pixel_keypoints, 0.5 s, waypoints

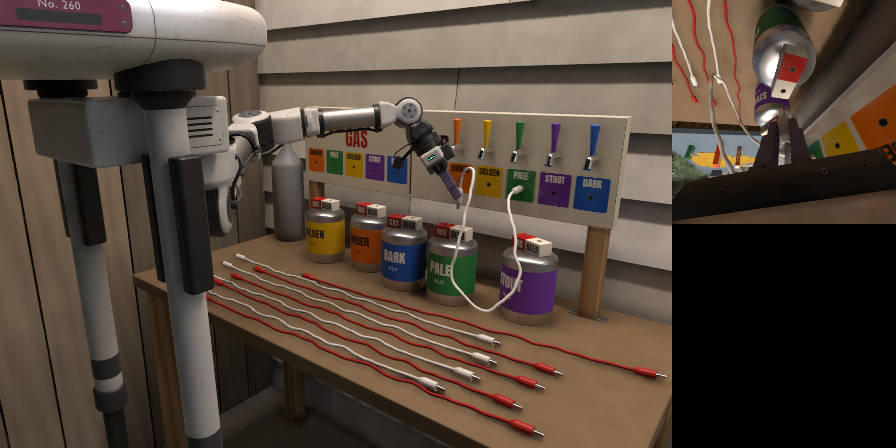R 287 -75 1229, 54 84 9, 22 -24 95, 14. Base. Camera 539, -1 -96 -27

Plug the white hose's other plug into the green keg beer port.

R596408506622471512622469501 B500500500
